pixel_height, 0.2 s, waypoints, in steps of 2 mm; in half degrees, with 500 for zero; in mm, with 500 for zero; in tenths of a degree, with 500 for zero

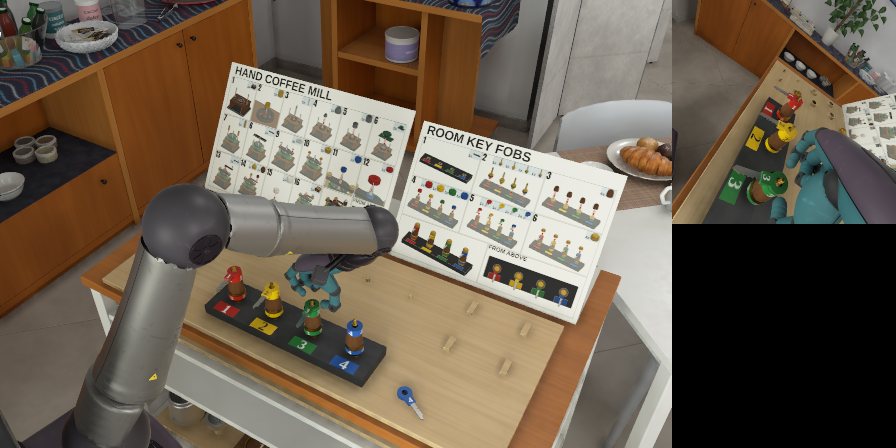R -52 847 862, -2 100 -2, -79 0 61, 21, tips 16 22 107, 17 72 107, 6 43 74, -10 41 65, -22 39 60. Base. Camera 1783, -1 61 79, 100 1 0

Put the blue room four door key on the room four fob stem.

R332304478500529499501t500500500i500500500m500500500r500499501l500500500 B500500500
